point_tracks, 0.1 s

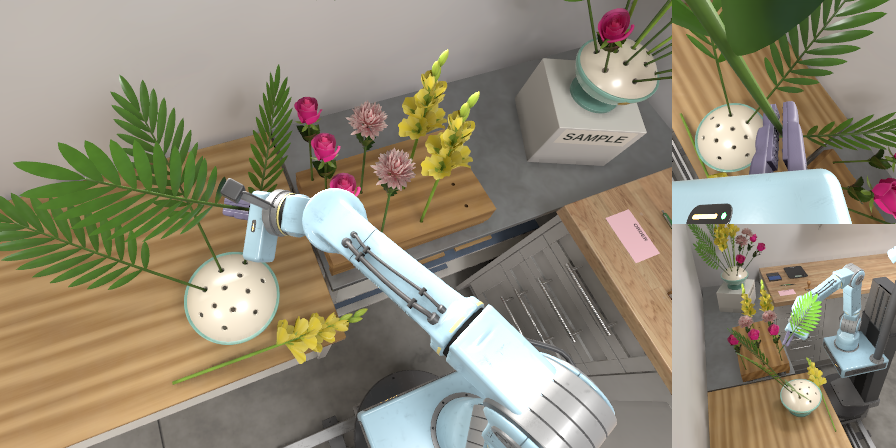R -167 -30 648, -86 -14 50, 15 -99 -1, 5. Base. Camera 1793, 7 -39 -92
0: (291.2, 213.8, 0.588)
1: (230.4, 212.4, 0.648)
2: (232.8, 196.8, 0.648)
base: (0.000, 0.000, 0.000)

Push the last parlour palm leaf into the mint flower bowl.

0: (262.8, 244.3, 0.603)
1: (206.9, 242.0, 0.665)
2: (208.7, 225.8, 0.665)
